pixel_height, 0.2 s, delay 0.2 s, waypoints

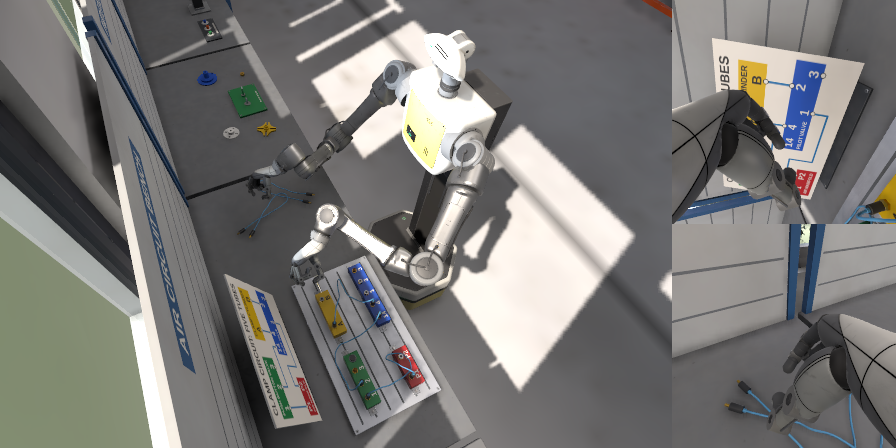R -309 1257 944, -21 84 -50, -92 0 39, 15, tips 16 29 122, 18 73 124, 7 47 80, -11 44 71. L -83 1166 526, 20 71 -68, 96 0 28, 14, tips 16 -29 122, 18 -72 123, 7 -47 81, -11 -44 71. Base. Camera 1406, 0 84 54, 100 0 0

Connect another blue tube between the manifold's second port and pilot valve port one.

R256215064500500500501t500500500i500499500m500500500r500500500 L309283239501501500501t500501500i499500500m500500500r500500500 B499500500
